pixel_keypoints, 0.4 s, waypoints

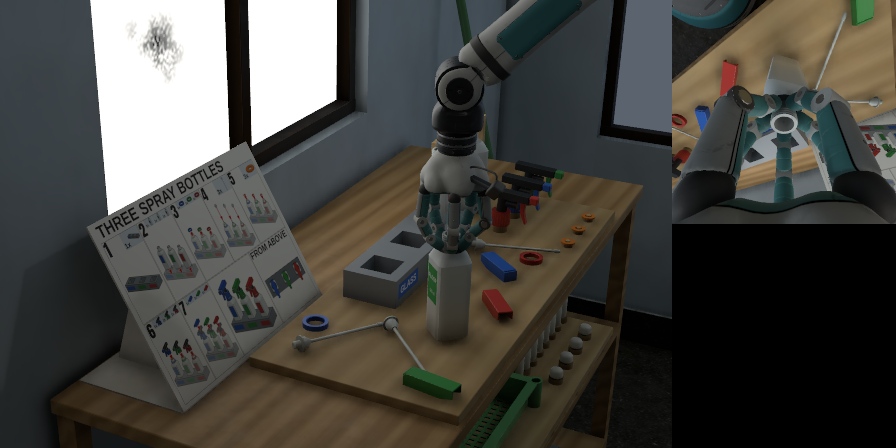R 179 25 1700, -1 92 40, -92 -16 35, 20, tips 0 -18 145, 17 -6 145, 10 15 145, -10 15 145, -18 -5 145. Base. Camera 882, 1 -92 -40

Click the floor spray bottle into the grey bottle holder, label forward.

R610356518615464522599464513t500518489i476510483m485478482r515478482l525506484 B500500500
